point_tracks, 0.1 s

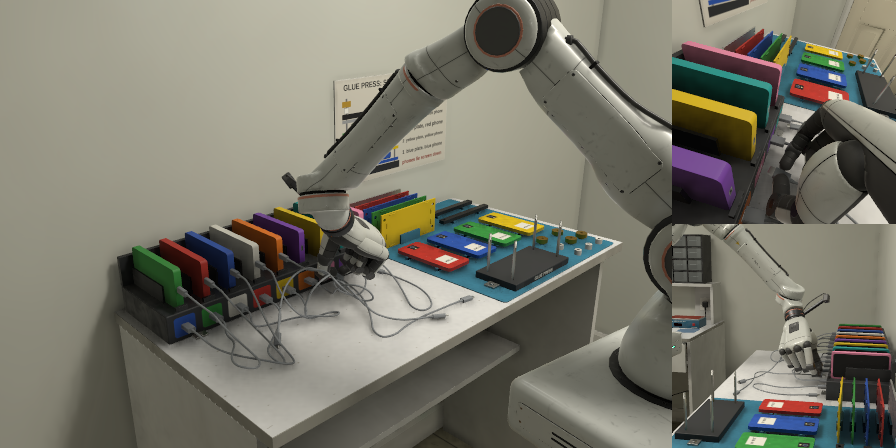R 4 109 1314, -26 77 58, 79 -18 59, 1, tips 26 50 155, 26 80 159, 10 64 89, -14 62 79, -32 59 72. Base. Camera 572, -2 -94 -34
0: (353.0, 231.4, 1.244)
1: (333.1, 276.5, 1.308)
2: (340.9, 274.3, 1.320)
3: (0.026, 0.050, 0.155)
4: (0.026, 0.080, 0.159)
5: (0.010, 0.064, 0.089)
6: (-0.014, 0.062, 0.079)
7: (-0.032, 0.059, 0.072)
base: (0.000, 0.000, 0.000)

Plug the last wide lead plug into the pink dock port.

0: (353.9, 231.6, 1.243)
1: (334.0, 276.7, 1.307)
2: (341.6, 274.5, 1.319)
3: (0.030, 0.077, 0.140)
4: (0.032, 0.052, 0.139)
5: (0.009, 0.064, 0.089)
7: (-0.031, 0.059, 0.072)
